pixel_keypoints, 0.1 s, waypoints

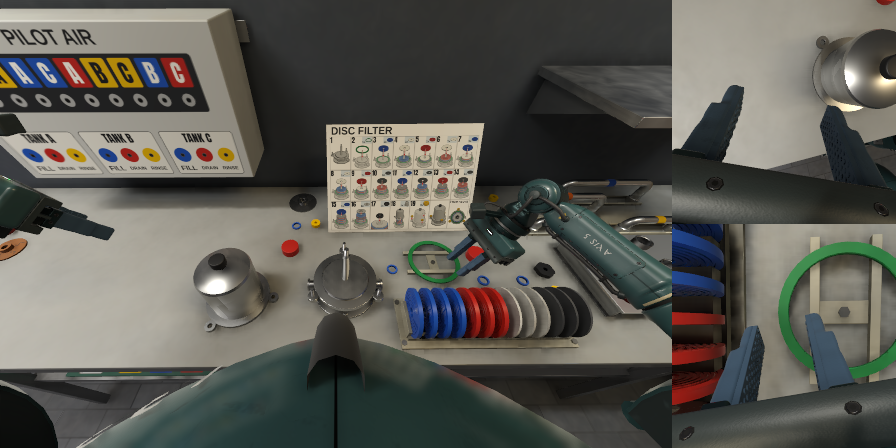R 284 92 573, -45 67 58, -21 -72 67, 34. L -398 2 396, 17 34 92, 91 31 -29, 61. Base. Head 0 47. Camera 561, 0 -68 -73

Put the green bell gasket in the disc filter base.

R663509506626574506614546505 L144449503269513502238490502 B500500500 E497496
